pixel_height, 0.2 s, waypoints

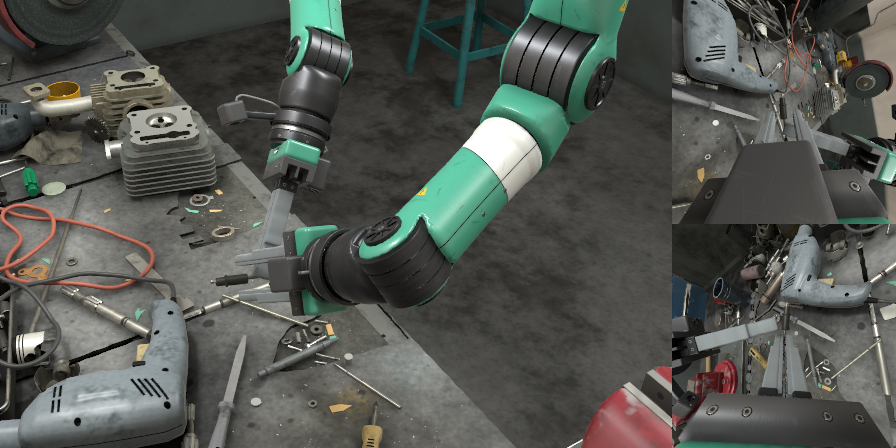R -73 579 693, -24 68 -69, -30 62 72, 2. L -85 569 664, -61 56 56, -13 -77 63, 26. Base. Camera 721, 1 60 80, 100 -1 0

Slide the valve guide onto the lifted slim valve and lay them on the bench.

R260266135505500502498 L265272175500500500500 B500500500
